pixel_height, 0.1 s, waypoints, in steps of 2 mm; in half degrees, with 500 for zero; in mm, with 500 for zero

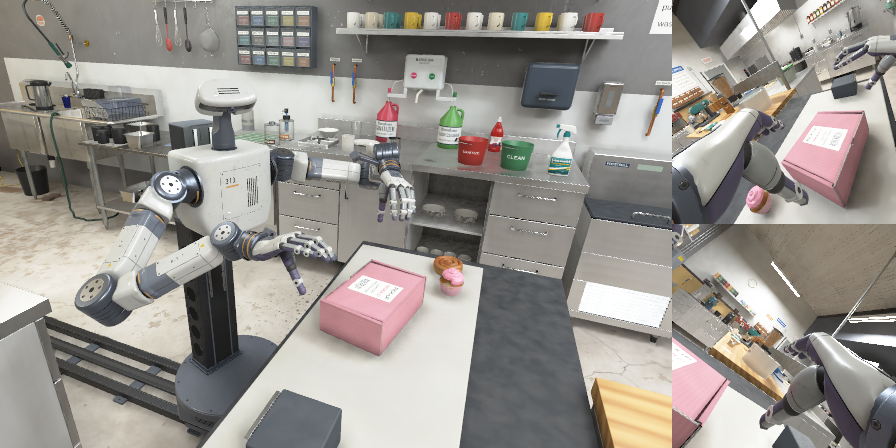R -28 429 747, 70 55 -46, 53 -83 -18, 96, tips 15 -12 123, 20 102 125, 3 106 125, -12 107 121, -28 104 102. L 154 404 1011, -8 89 -46, -26 42 87, 96, tips 15 12 123, 21 -101 126, 4 -106 125, -13 -107 121, -28 -102 103. Camera 1484, 1 39 92, 100 -3 0

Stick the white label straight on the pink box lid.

done
